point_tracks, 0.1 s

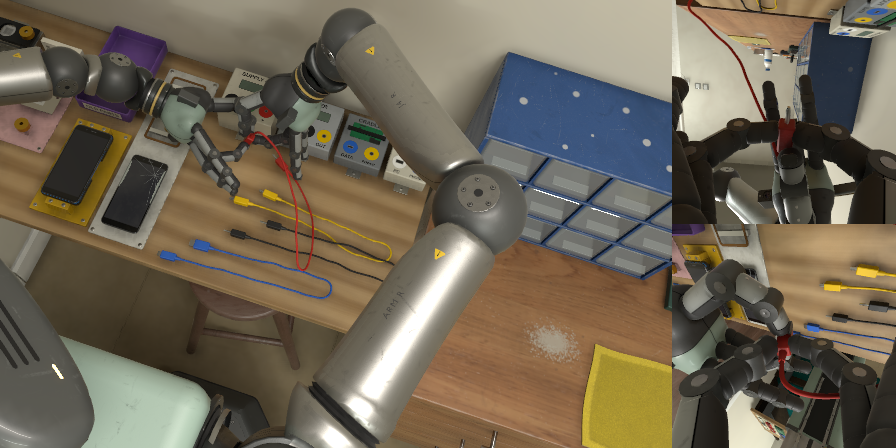R -133 -145 1062, -61 38 69, 76 51 40, 6, tips 0 -14 144, 23 95 136, 0 10 145, -23 95 136. L -140 -132 1078, 89 41 20, 31 -86 39, 6, tips 0 14 128, 23 -79 144, 0 -10 130, -23 -87 141. Base. Camera 1126, 9 -37 -92
0: (295.2, 95.0, 0.979)
1: (246.2, 128.6, 1.057)
2: (259.2, 137.7, 1.067)
3: (0.000, -0.014, 0.144)
4: (0.023, 0.095, 0.136)
5: (0.000, 0.010, 0.145)
6: (-0.023, 0.095, 0.136)
10: (181.2, 109.3, 1.054)
11: (252.6, 135.7, 1.083)
12: (246.7, 148.8, 1.073)
13: (0.000, 0.014, 0.128)
14: (0.023, -0.079, 0.144)
15: (0.000, -0.010, 0.130)
16: (-0.023, -0.087, 0.141)
base: (0.000, 0.000, 0.000)

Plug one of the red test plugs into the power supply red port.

0: (295.3, 94.9, 0.979)
1: (247.7, 129.5, 1.058)
2: (257.8, 136.5, 1.066)
3: (0.000, 0.014, 0.128)
4: (0.023, 0.091, 0.138)
5: (0.000, -0.029, 0.118)
6: (-0.023, 0.091, 0.138)
10: (181.1, 109.5, 1.054)
11: (251.8, 137.5, 1.083)
12: (247.4, 147.4, 1.075)
13: (0.000, 0.006, 0.123)
15: (0.000, 0.005, 0.121)
